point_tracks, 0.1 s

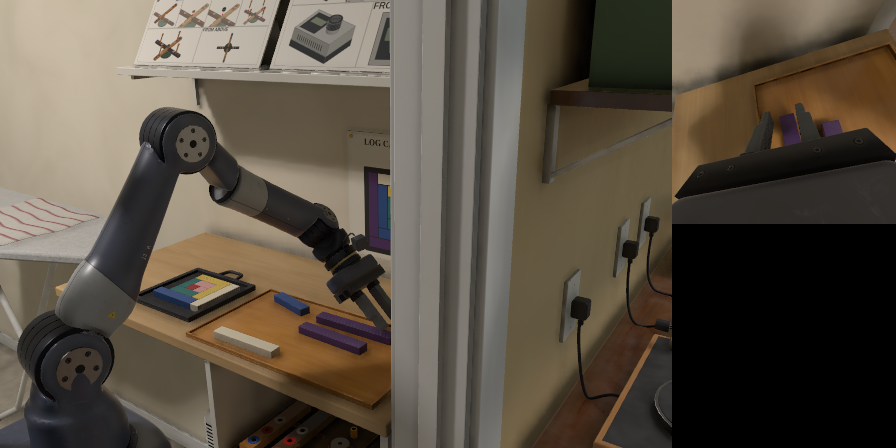R 95 178 1175, 60 78 -18, -59 28 -76, 34. Base. Camera 591, -3 -95 -31
0: (347.4, 267.1, 1.196)
1: (393.4, 312.5, 1.195)
2: (378.3, 323.8, 1.154)
base: (0.000, 0.000, 0.000)

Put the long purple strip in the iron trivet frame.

0: (347.8, 268.0, 1.197)
1: (393.7, 313.5, 1.196)
2: (378.6, 324.8, 1.155)
